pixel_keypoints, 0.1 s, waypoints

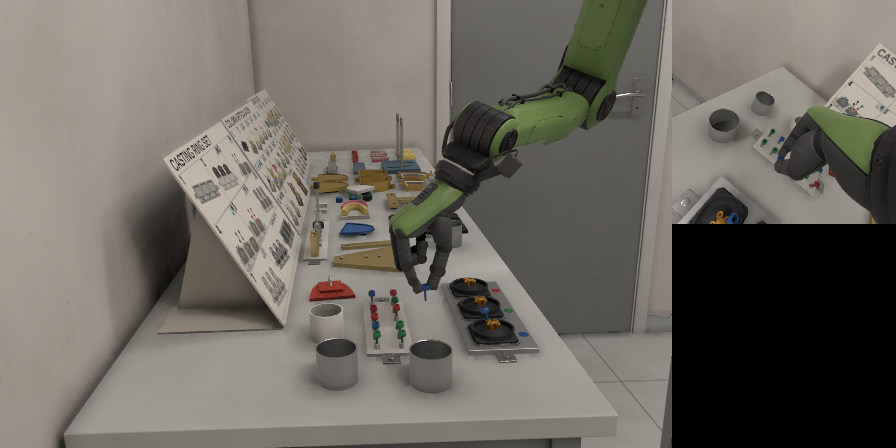R 122 81 840, 11 97 24, -98 14 -12, 0, tips 15 37 124, 16 57 126, 7 44 68, -10 41 60. Base. Camera 406, -4 -96 -28

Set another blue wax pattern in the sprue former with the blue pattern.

R609465456630586469616594467t502506498i501493497m500500499r500500499 B500500499
